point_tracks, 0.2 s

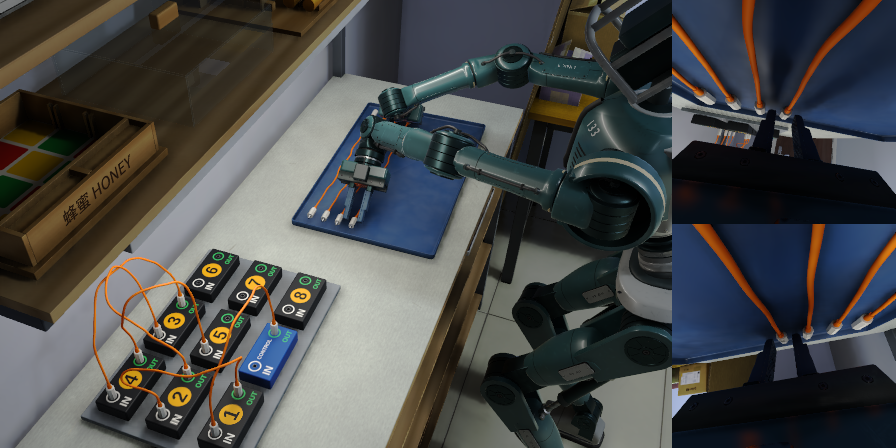R 200 -293 1931, 29 2 96, -93 -22 29, 24. L 41 -18 1611, -26 96 -13, 94 22 -26, 24. Base. Camera 1882, 0 -76 -65
0: (398.8, 108.5, 1.816)
1: (415.5, 117.8, 1.924)
2: (400.0, 114.9, 1.937)
10: (366.0, 165.4, 1.627)
11: (361.9, 217.0, 1.606)
12: (343.9, 213.0, 1.617)
base: (0.000, 0.000, 0.000)

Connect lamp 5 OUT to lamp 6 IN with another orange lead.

0: (398.8, 111.4, 1.821)
1: (415.3, 120.5, 1.929)
2: (399.9, 117.6, 1.942)
10: (366.0, 168.2, 1.632)
11: (361.8, 219.7, 1.611)
12: (343.9, 215.6, 1.623)
